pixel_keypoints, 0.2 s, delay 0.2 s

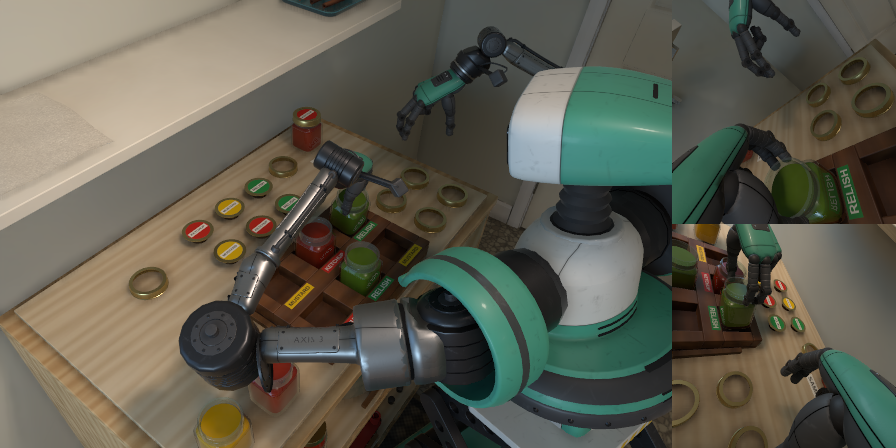R 200 -204 1132, -5 73 68, -99 7 -15, 89, tips 15 -6 125, 24 99 126, 6 99 126, -10 40 66, -22 39 59. L 34 -56 1032, -11 57 81, -36 74 -57, 57, tips 15 -10 124, 24 -82 126, 6 -82 125, -10 -43 56, -22 -42 51. Base. Camera 812, 4 -72 -69

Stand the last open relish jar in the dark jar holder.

R599287500t500500500i500500500m500500500l500500500 L520391544508475530518447527t501482498i499512499m500509499r499500499l501501501 B500500500
